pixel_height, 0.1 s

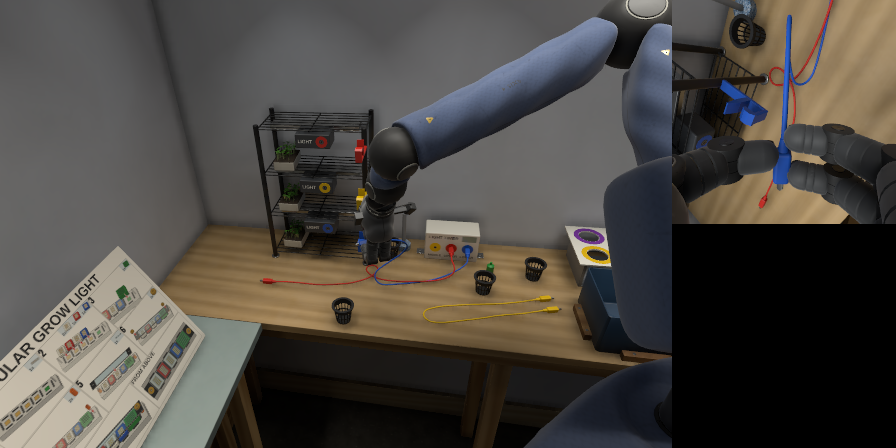R 48 629 866, -10 87 49, 17 50 -85, 5, tips 0 -16 159, 15 9 160, -15 14 160. Base. Camera 820, -3 55 84, 100 5 0

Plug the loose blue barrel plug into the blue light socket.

R349243174507525503495t500515491i500488494m500487493 B500500500
